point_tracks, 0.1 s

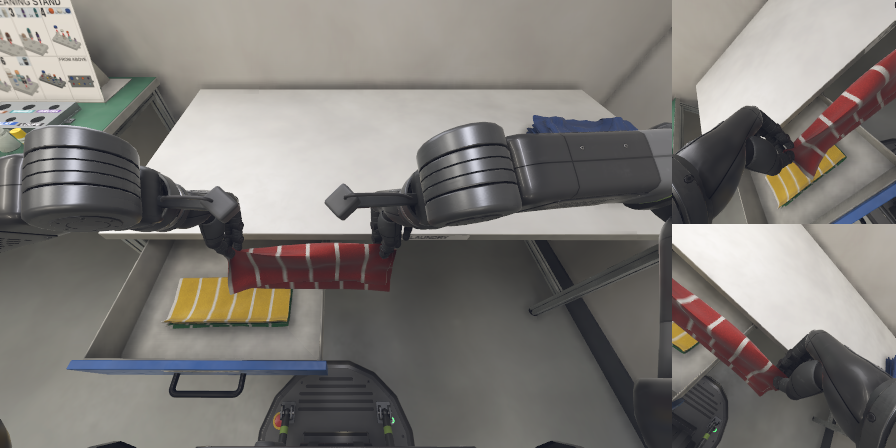R 77 35 411, 0 73 69, -16 -68 72, 2, tips 15 32 125, 21 50 125, 3 49 126, -13 47 122, -28 49 109. L -175 37 410, 1 72 69, -16 68 -71, 0, tips 15 -35 124, 21 -49 125, 4 -50 125, -13 -47 122, -28 -49 110. Base. Head 0 47. Camera 1298, 0 -59 -80
0: (391.7, 184.8, 0.329)
1: (382.4, 248.6, 0.403)
2: (378.7, 239.2, 0.419)
3: (0.015, 0.032, 0.125)
4: (0.021, 0.050, 0.125)
5: (0.003, 0.049, 0.126)
6: (-0.013, 0.047, 0.122)
7: (-0.028, 0.049, 0.109)
10: (205.0, 186.4, 0.327)
11: (228.8, 249.6, 0.403)
12: (234.3, 240.7, 0.417)
13: (0.015, -0.035, 0.124)
14: (0.021, -0.049, 0.125)
15: (0.004, -0.050, 0.125)
16: (-0.013, -0.047, 0.122)
17: (-0.028, -0.049, 0.110)
base: (0.000, 0.000, 0.000)
head: (0.000, 0.821)

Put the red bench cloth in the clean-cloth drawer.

0: (392.1, 184.6, 0.330)
1: (382.5, 248.0, 0.405)
2: (379.1, 239.3, 0.419)
3: (0.016, 0.043, 0.122)
4: (0.021, 0.044, 0.124)
5: (0.004, 0.044, 0.125)
7: (-0.028, 0.050, 0.109)
10: (205.8, 186.0, 0.328)
11: (229.3, 249.1, 0.404)
12: (234.7, 240.3, 0.418)
13: (0.016, -0.043, 0.121)
14: (0.021, -0.045, 0.123)
15: (0.004, -0.048, 0.124)
16: (-0.013, -0.048, 0.122)
base: (-0.007, 0.054, 0.002)
